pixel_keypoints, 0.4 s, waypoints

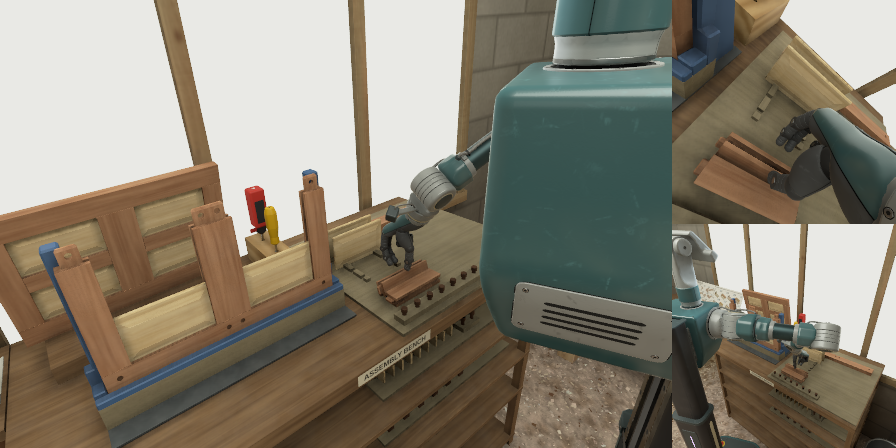R 154 93 942, 14 93 34, -58 -20 79, 35, tips 15 22 124, 24 72 125, 6 72 126, -10 40 66, -21 39 60. Base. Camera 567, -8 -90 -43

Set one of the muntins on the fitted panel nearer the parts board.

R564492485574566495555552498t500500500i500499500m500500500r500500500l501500500
